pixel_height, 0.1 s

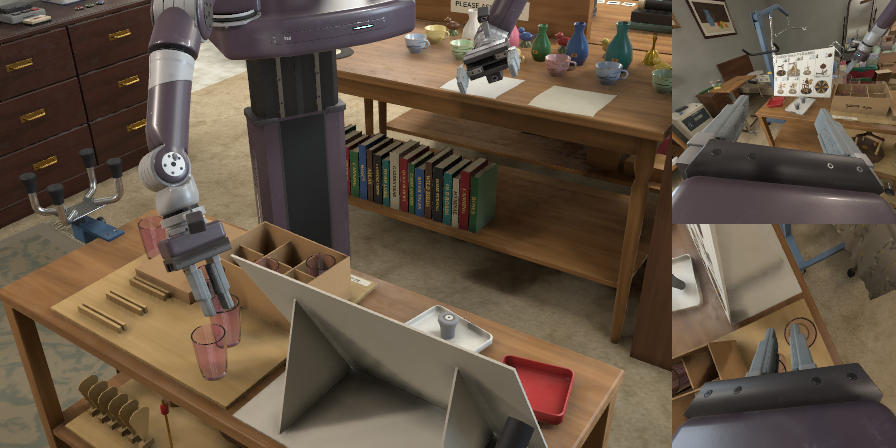R -217 666 947, 30 87 -39, -80 0 -60, 20. L 277 492 1446, -21 7 -97, -90 37 22, 94. Base. Camera 796, -2 49 87, 100 5 0

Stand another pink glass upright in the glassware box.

R216305127 L486076303 B500500500
